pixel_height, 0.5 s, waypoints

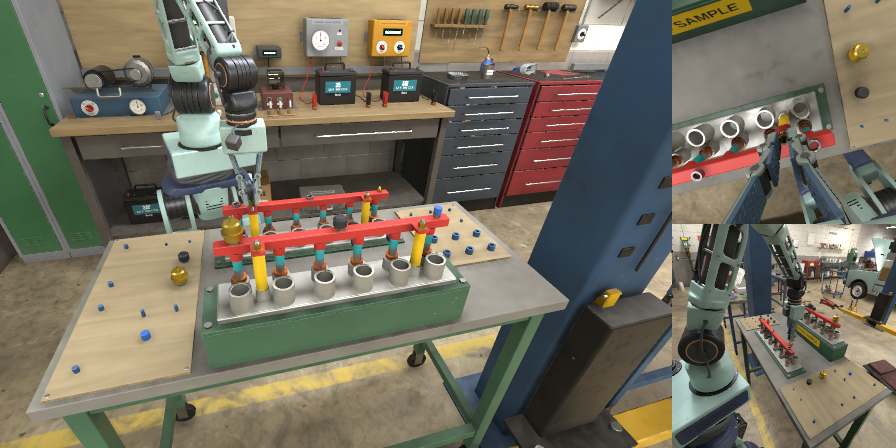R -198 402 749, 0 100 1, -97 0 -26, 12. Base. Camera 567, 1 54 84, 100 -3 0

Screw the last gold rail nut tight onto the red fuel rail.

R250199154500500500496 B500500500
